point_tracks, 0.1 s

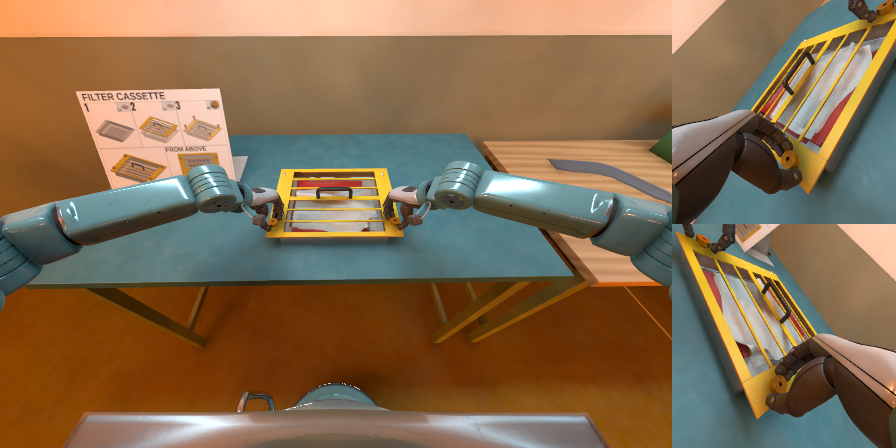R 164 -10 616, 0 65 76, -45 -68 58, 29, tips 15 25 125, 24 68 125, 7 69 126. L -174 -7 613, 0 65 76, -34 71 -61, 29, tips 15 -25 124, 24 -69 125, 7 -70 125. Base. Head 0 50. Camera 521, 0 -64 -77
0: (404.9, 185.7, 0.524)
1: (400.0, 225.6, 0.602)
2: (389.3, 213.6, 0.630)
3: (0.015, 0.025, 0.125)
4: (0.024, 0.068, 0.125)
5: (0.007, 0.069, 0.126)
10: (260.4, 186.7, 0.522)
11: (266.6, 227.1, 0.598)
12: (275.9, 214.4, 0.628)
13: (0.015, -0.025, 0.124)
14: (0.024, -0.069, 0.125)
15: (0.007, -0.070, 0.125)
base: (0.000, 0.000, 0.000)
head: (0.000, 0.871)

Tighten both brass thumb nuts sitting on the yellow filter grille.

0: (404.9, 185.4, 0.524)
1: (402.2, 223.9, 0.604)
2: (387.3, 214.7, 0.626)
3: (0.014, 0.024, 0.124)
5: (0.007, 0.068, 0.125)
10: (260.4, 186.2, 0.522)
11: (269.9, 226.8, 0.598)
12: (273.1, 213.4, 0.629)
15: (0.007, -0.069, 0.125)
head: (-0.002, 0.872)
